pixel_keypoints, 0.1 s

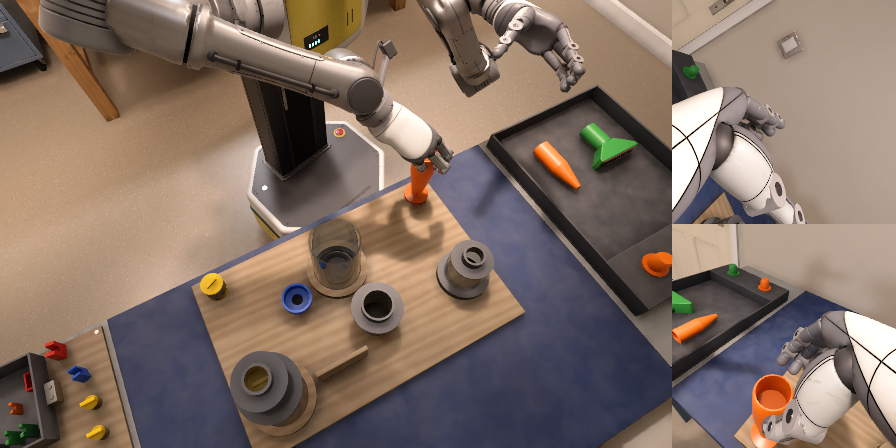R 166 -138 795, 34 15 93, 70 62 -35, 58, tips 13 14 134, 26 89 136, 6 87 135, -11 43 71. L 313 -255 659, -30 80 -53, -94 -33 3, 104, tips 9 10 133, 25 -112 135, 6 -113 135, -11 -113 131. Camera 1626, -3 -46 -88

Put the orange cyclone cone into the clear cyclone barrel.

R578358517573376513602408516t500502500i500498500m501499500r500501500 L702192500661236500737273499
